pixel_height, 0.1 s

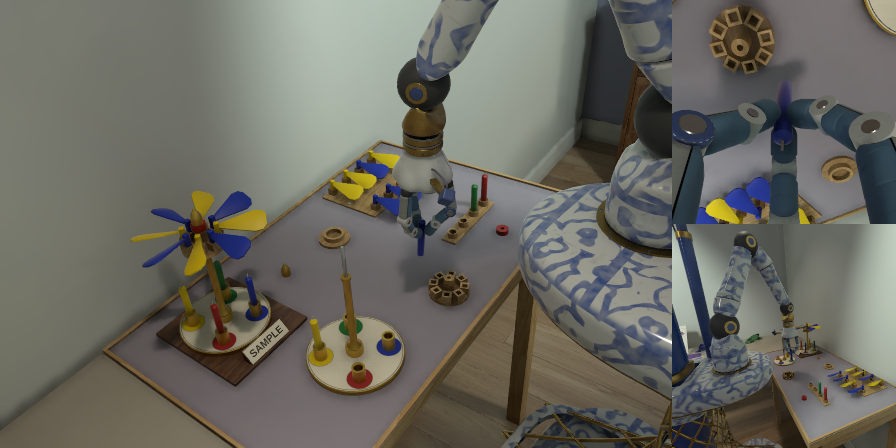R 77 616 816, -3 100 0, -97 -3 24, 6, tips 0 -11 146, 9 5 145, -10 6 145. Base. Camera 761, -6 59 81, 99 10 0

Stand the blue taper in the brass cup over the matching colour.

R406251139499493501494t500512494i485491490m515491491 B500500500
